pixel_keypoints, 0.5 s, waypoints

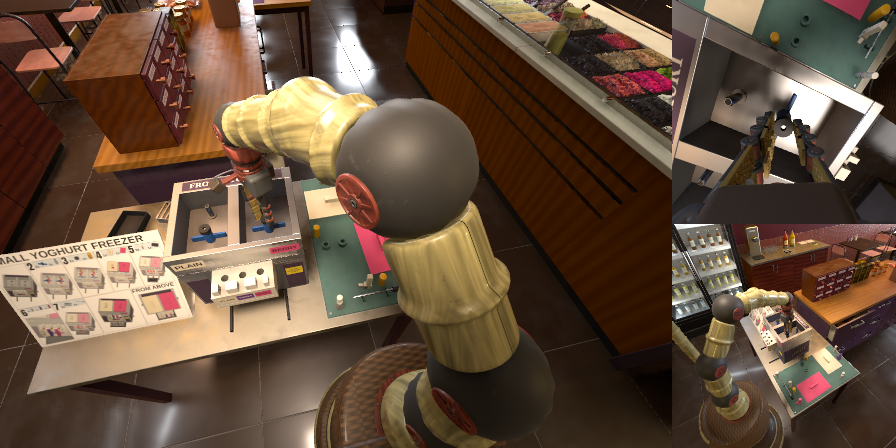R -187 -22 765, -1 59 81, 64 63 -45, 26. Base. Camera 887, 0 -58 -81

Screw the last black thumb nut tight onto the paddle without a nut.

R418439498431482491427490505 B501500500
